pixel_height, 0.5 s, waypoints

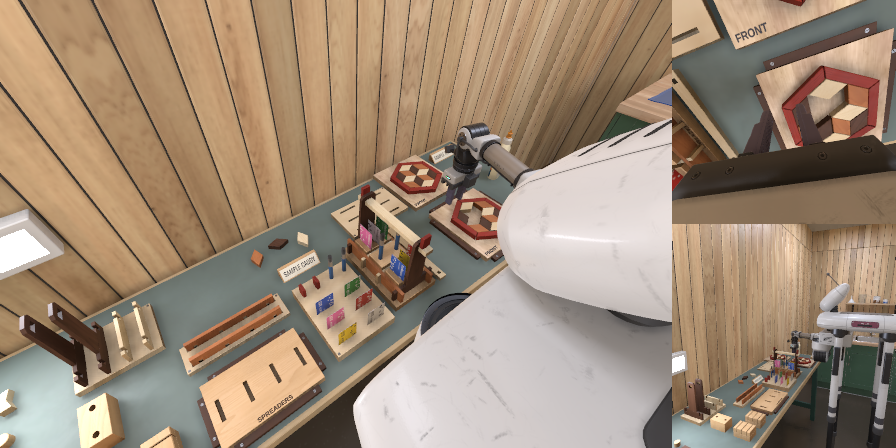R 353 702 776, -1 100 1, 86 0 50, 34. Base. Camera 809, -3 72 69, 100 4 0

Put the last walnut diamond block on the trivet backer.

R394181177506545502521 B500500500
